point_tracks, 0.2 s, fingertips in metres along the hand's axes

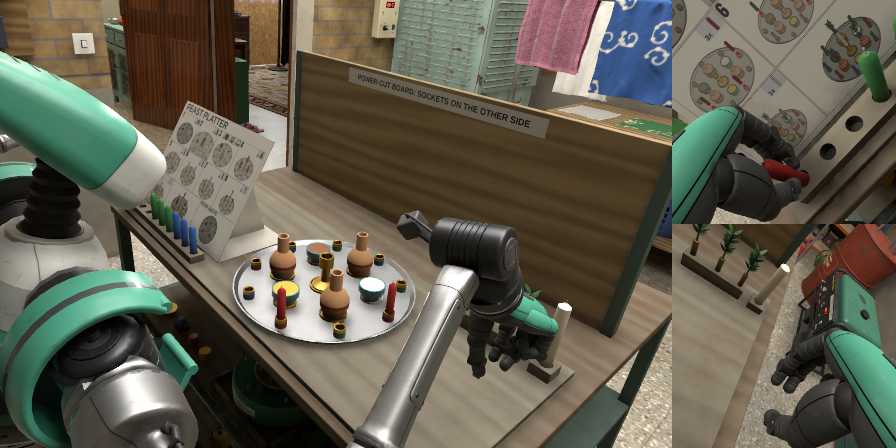R 190 170 614, -8 89 44, 83 -19 53, 23, tips 15 28 124, 24 66 125, 6 66 125, -10 40 66, -22 39 59. L -541 -93 1341, -8 89 45, -90 13 -41, 7, tips 15 -35 124, 23 -56 125, 6 -58 125, -10 -40 60, -21 -40 54. Base. Camera 620, 7 -89 -45
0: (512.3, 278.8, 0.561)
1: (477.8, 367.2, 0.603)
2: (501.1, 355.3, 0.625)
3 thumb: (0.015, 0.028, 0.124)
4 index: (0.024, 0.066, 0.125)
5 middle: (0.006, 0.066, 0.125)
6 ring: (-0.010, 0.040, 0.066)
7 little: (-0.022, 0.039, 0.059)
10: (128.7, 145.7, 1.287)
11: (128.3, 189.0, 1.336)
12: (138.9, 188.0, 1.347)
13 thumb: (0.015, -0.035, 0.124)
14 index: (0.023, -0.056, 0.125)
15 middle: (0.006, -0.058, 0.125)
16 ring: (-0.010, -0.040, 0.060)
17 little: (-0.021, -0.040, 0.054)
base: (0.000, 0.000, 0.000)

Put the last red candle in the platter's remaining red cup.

0: (512.3, 278.8, 0.561)
1: (477.9, 367.1, 0.603)
2: (501.0, 355.3, 0.625)
4 index: (0.023, 0.066, 0.125)
5 middle: (0.006, 0.067, 0.125)
7 little: (-0.021, 0.039, 0.059)
10: (128.6, 144.3, 1.285)
11: (129.5, 187.6, 1.335)
12: (137.5, 186.8, 1.344)
13 thumb: (0.017, -0.050, 0.118)
14 index: (0.022, -0.047, 0.122)
15 middle: (0.005, -0.050, 0.122)
16 ring: (-0.009, -0.041, 0.057)
17 little: (-0.021, -0.041, 0.052)
